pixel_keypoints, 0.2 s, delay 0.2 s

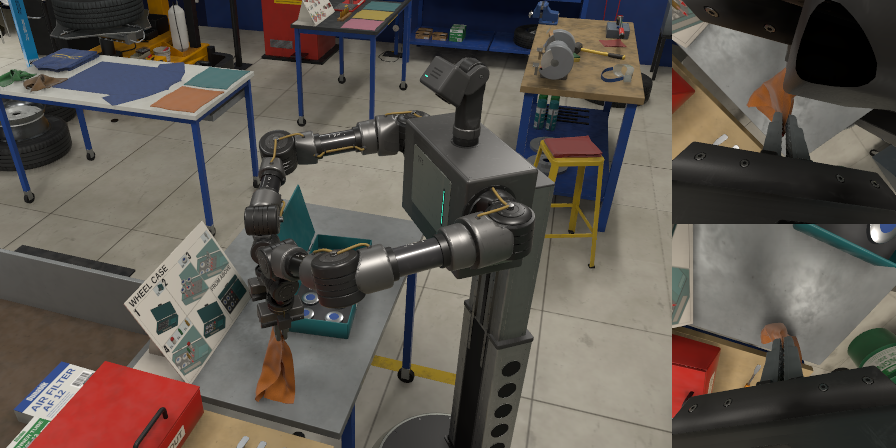R -168 253 1723, 7 92 39, 95 -19 27, 4. L -143 290 1662, -4 74 68, 95 -19 26, 7. Base. Camera 2168, -2 -84 -54

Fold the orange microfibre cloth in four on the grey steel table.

R440576515442634515447632514 L451615516455658515448660516 B500500500
